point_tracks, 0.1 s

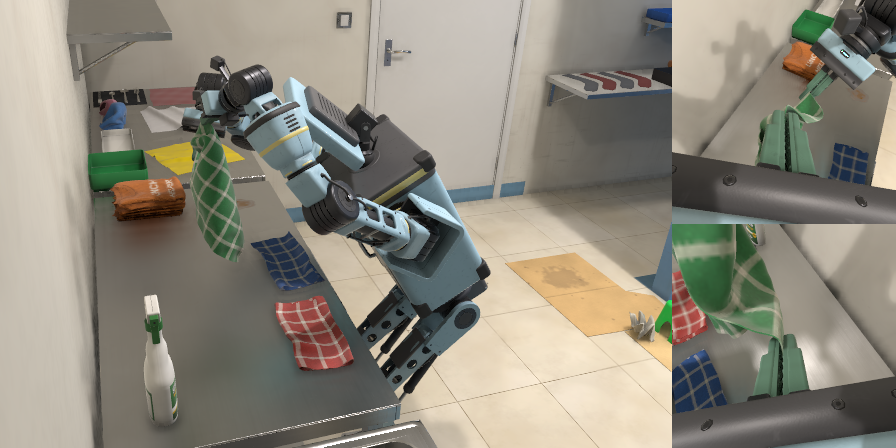R -360 -176 1739, -14 94 -32, -98 -18 -8, 2. L -300 -242 1558, -59 23 78, 77 -13 62, 2. Base. Camera 1887, 3 -89 -46
0: (205.7, 114.2, 1.777)
1: (200.5, 156.1, 1.740)
2: (192.1, 154.5, 1.738)
10: (230.0, 99.4, 1.465)
11: (210.2, 118.5, 1.565)
12: (201.7, 118.8, 1.552)
base: (0.000, 0.000, 0.000)

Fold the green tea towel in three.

0: (202.6, 108.0, 1.766)
1: (197.0, 151.5, 1.740)
2: (189.2, 149.8, 1.737)
10: (226.7, 102.7, 1.461)
11: (207.4, 121.7, 1.561)
12: (199.3, 121.4, 1.549)
